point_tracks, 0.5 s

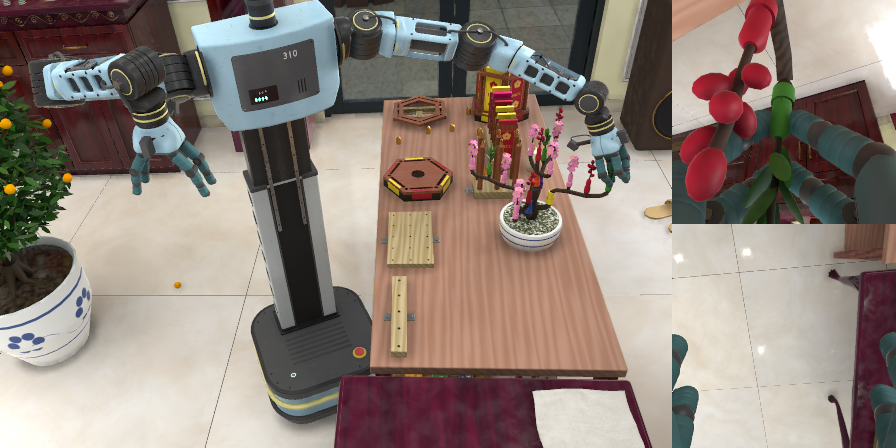R -299 -75 1111, 9 76 64, 98 3 -18, 112, tips 19 -66 131, 19 66 131, -19 66 131, -19 -66 131. L 703 -114 1504, 44 84 32, 53 -53 66, 5, tips 18 9 131, 19 -13 131, -19 -6 130, -19 5 130. Base. Camera 1197, -9 -76 -64
0: (153.9, 126.1, 1.034)
1: (139.5, 181.6, 1.123)
2: (206.3, 183.2, 1.099)
3: (0.019, -0.066, 0.131)
4: (0.019, 0.066, 0.131)
5: (-0.019, 0.066, 0.131)
6: (-0.019, -0.066, 0.131)
10: (603.1, 134.6, 1.466)
11: (618.3, 174.9, 1.513)
12: (616.1, 179.7, 1.496)
13: (0.018, 0.009, 0.131)
14: (0.019, -0.013, 0.131)
15: (-0.019, -0.006, 0.130)
16: (-0.019, 0.005, 0.130)
base: (0.000, 0.000, 0.000)

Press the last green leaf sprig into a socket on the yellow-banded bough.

0: (153.7, 126.2, 1.034)
1: (139.3, 181.7, 1.123)
2: (206.1, 183.2, 1.099)
10: (603.2, 134.2, 1.465)
11: (619.0, 173.0, 1.517)
12: (615.4, 180.9, 1.490)
13: (0.018, 0.021, 0.131)
14: (0.019, -0.026, 0.131)
15: (-0.019, -0.018, 0.130)
16: (-0.019, 0.017, 0.130)
